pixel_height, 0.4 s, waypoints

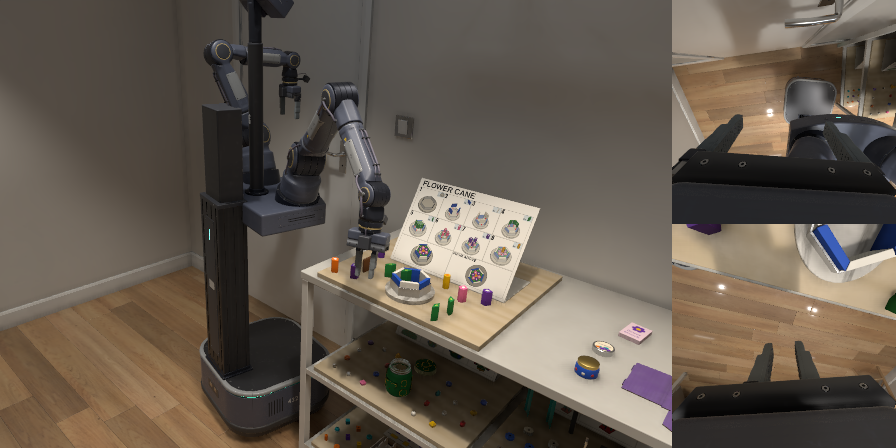R 107 654 1318, -7 99 -16, 92 0 -39, 29. L -184 377 2264, 0 100 0, 58 0 -82, 110. Base. Camera 776, 1 36 93, 100 -4 0

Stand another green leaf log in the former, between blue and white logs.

R363273121501500500500 L288113400501500500500 B554487558
